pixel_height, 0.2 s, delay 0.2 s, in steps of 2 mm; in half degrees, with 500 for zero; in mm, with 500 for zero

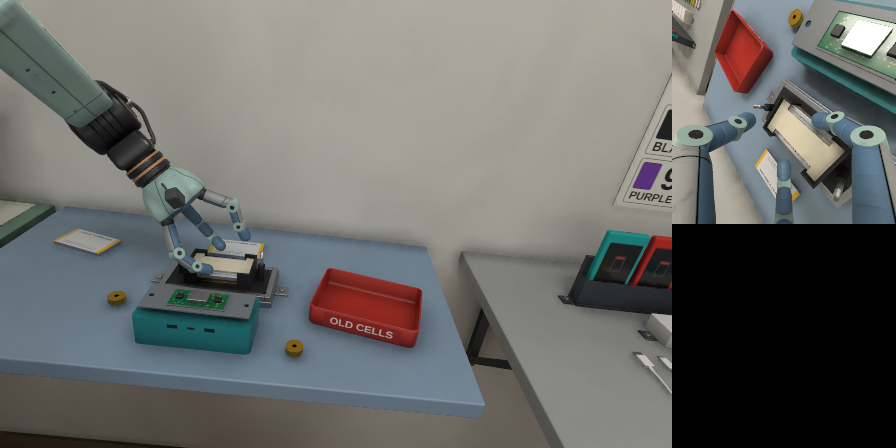R -145 351 588, 67 75 -1, -75 67 1, 71, tips 0 -44 146, 37 22 146, -38 22 146. Camera 1275, 5 44 90, 99 -12 0

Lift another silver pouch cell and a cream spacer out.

R221248461500500500501t500500500i500500500m500500500
